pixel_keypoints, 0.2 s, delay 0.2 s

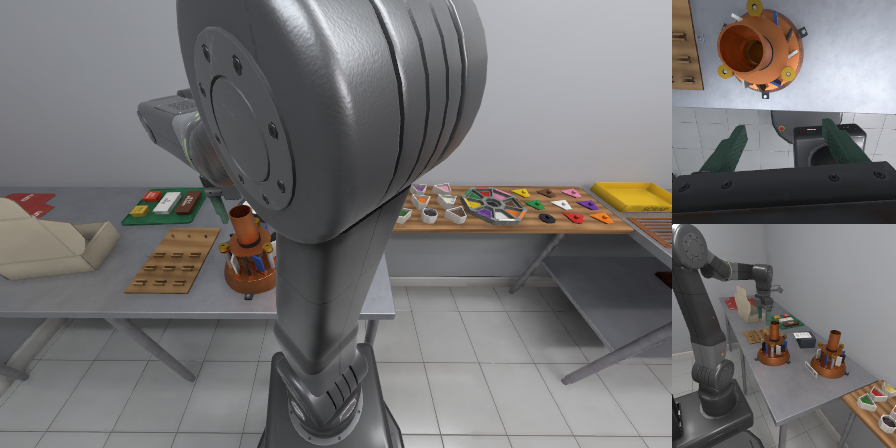R -200 -18 549, 0 74 68, 99 -8 9, 86. Base. Head -6 42. Camera 646, 0 -74 -67

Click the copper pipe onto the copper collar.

R398422474389496477438491477 B500500500
